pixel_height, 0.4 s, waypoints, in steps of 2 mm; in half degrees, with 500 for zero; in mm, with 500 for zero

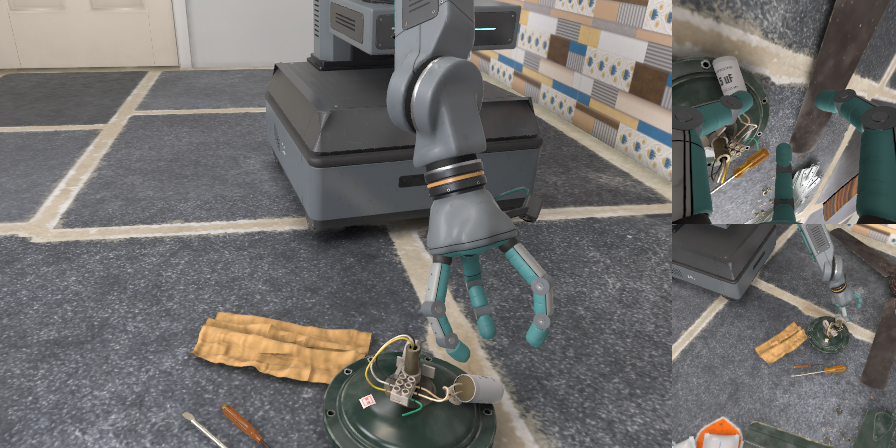R 164 362 474, 24 87 -43, -11 -42 -90, 67, tips 0 -41 147, 36 21 147, -36 21 147. Camera 527, 0 45 89, 100 -1 0

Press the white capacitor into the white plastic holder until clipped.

R491339080500500500501t500500500i500500500m500500500
